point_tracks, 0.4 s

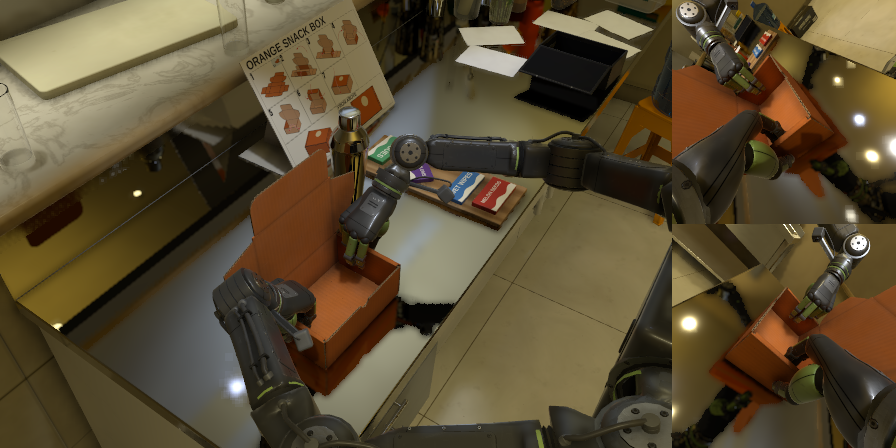R 48 67 1205, -17 74 65, -60 44 -67, 7, tips 16 33 125, 23 56 124, 7 56 124, -11 44 56, -22 41 51. L -75 187 1083, -10 68 73, -62 53 -58, 9, tips 15 -38 124, 24 -60 125, 6 -63 123, -11 -43 56, -23 -42 51. Base. Camera 911, -1 -74 -67
0: (373.5, 210.7, 1.127)
1: (364.2, 254.5, 1.214)
2: (356.1, 261.4, 1.196)
3: (0.016, 0.033, 0.125)
4: (0.023, 0.056, 0.124)
5: (0.007, 0.056, 0.124)
6: (-0.011, 0.044, 0.056)
7: (-0.022, 0.041, 0.051)
10: (295.1, 289.9, 0.995)
11: (285.7, 336.9, 1.074)
12: (296.7, 326.5, 1.091)
13: (0.015, -0.038, 0.124)
14: (0.024, -0.060, 0.125)
15: (0.006, -0.063, 0.123)
16: (-0.011, -0.043, 0.056)
17: (-0.023, -0.042, 0.051)
base: (0.000, 0.000, 0.000)

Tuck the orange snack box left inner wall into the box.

0: (373.3, 210.4, 1.127)
1: (367.8, 251.3, 1.223)
2: (351.7, 264.6, 1.187)
3: (0.015, 0.021, 0.125)
4: (0.023, 0.070, 0.125)
5: (0.007, 0.071, 0.125)
6: (-0.011, 0.043, 0.060)
7: (-0.022, 0.040, 0.054)
10: (295.2, 290.7, 0.996)
11: (282.3, 341.9, 1.069)
12: (301.6, 323.4, 1.098)
13: (0.015, -0.024, 0.124)
14: (0.024, -0.069, 0.125)
15: (0.006, -0.071, 0.125)
16: (-0.010, -0.041, 0.060)
17: (-0.022, -0.040, 0.055)
